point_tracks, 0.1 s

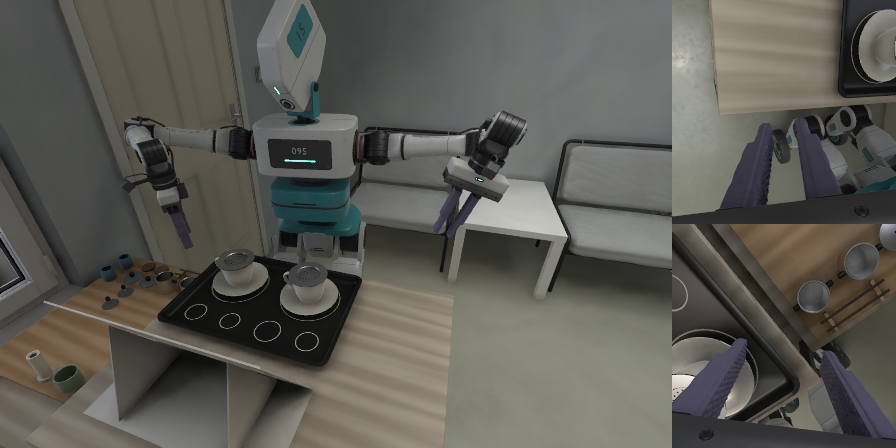R -439 37 995, 10 84 53, -42 -44 79, 78. L 264 13 824, -31 79 53, -93 -36 -2, 24. Base. Camera 1438, -3 -86 -50
0: (171.0, 199.7, 0.931)
1: (186.8, 243.8, 0.956)
2: (184.5, 228.0, 1.033)
10: (469.0, 186.5, 0.760)
11: (434.9, 225.0, 0.824)
12: (451.7, 231.4, 0.825)
base: (0.000, 0.000, 0.000)

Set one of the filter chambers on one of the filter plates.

0: (161.0, 204.8, 0.953)
1: (177.2, 247.6, 0.979)
2: (176.2, 231.7, 1.056)
10: (468.8, 186.4, 0.760)
11: (434.9, 224.9, 0.824)
12: (451.6, 231.3, 0.825)
